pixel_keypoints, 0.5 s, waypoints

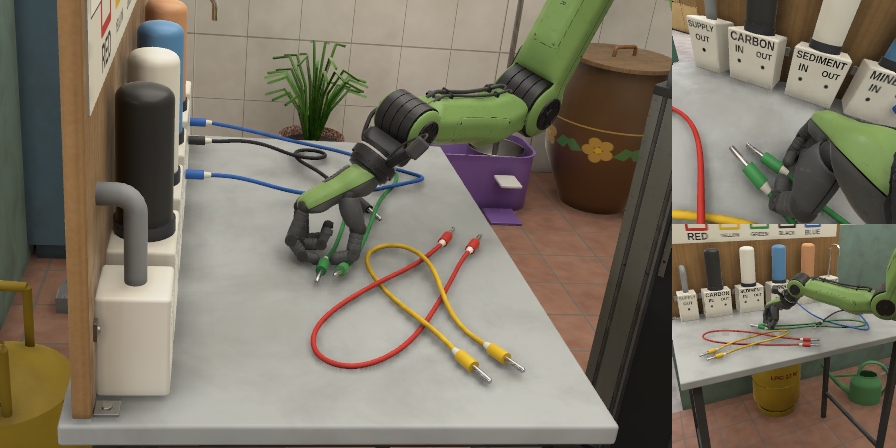R -17 56 1180, -5 100 7, -99 -4 -14, 5, tips 18 31 107, 18 59 108, 6 43 74, -10 40 66. Base. Camera 1317, 9 -91 -41

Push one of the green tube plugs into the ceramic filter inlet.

R489426502493564501478563502t500505498i501491498m500500499r500500500 B500500500
